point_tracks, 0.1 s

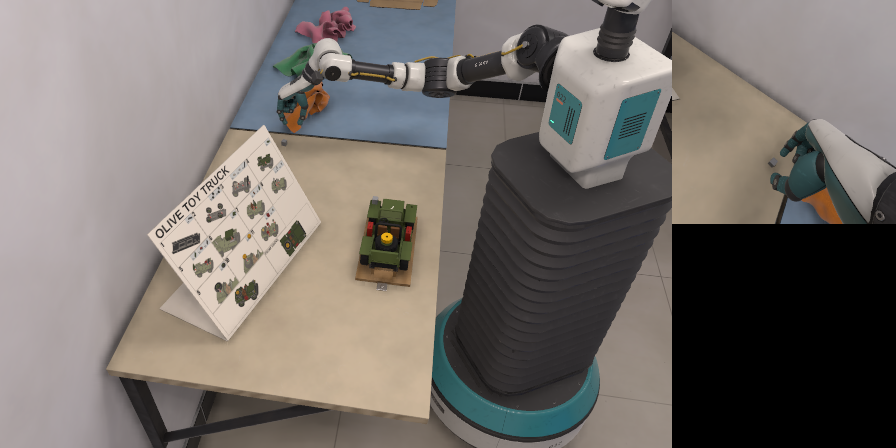R -128 -303 1747, 0 82 58, -100 -6 7, 16, tips 15 26 124, 15 68 126, 6 44 74, -10 40 66, -21 39 60. Base. Camera 1877, -1 -72 -70
0: (289.8, 80.6, 1.678)
1: (297.4, 119.9, 1.746)
2: (285.4, 119.4, 1.749)
3: (0.015, 0.026, 0.124)
4: (0.015, 0.068, 0.126)
5: (0.006, 0.044, 0.074)
6: (-0.010, 0.040, 0.066)
7: (-0.021, 0.039, 0.060)
base: (0.000, 0.000, 0.000)

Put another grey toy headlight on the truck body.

0: (287.9, 82.6, 1.702)
1: (293.5, 122.8, 1.762)
2: (282.0, 121.3, 1.768)
4: (0.015, 0.069, 0.126)
7: (-0.021, 0.039, 0.059)
